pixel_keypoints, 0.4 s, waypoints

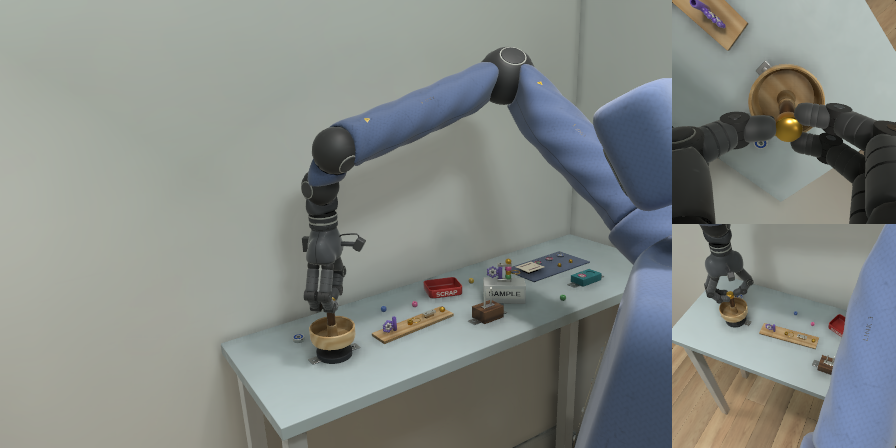R -12 174 1219, 7 95 30, -33 31 -89, 13, tips 0 -18 157, 15 19 160, -15 18 159. Camera 1505, -8 -95 -30

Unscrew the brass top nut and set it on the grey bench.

R488541498491616494495622504t500509495i500491496m500492496
